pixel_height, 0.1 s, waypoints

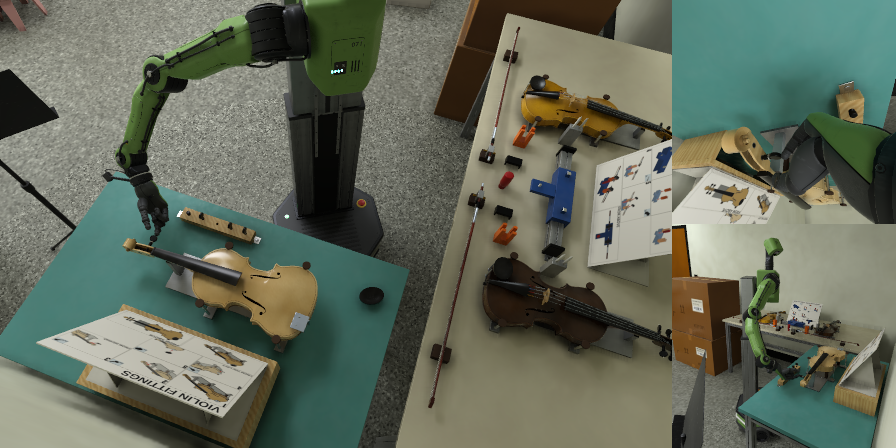R -501 1161 565, 26 -9 -96, 29 96 -1, 13, tips 15 28 124, 14 69 126, 6 44 74, -10 40 66. Base. Camera 1289, 3 89 45, 100 -3 0

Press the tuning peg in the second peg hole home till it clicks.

R150229131499499500498t500501500i501495500m500500500r500500500 B500500500
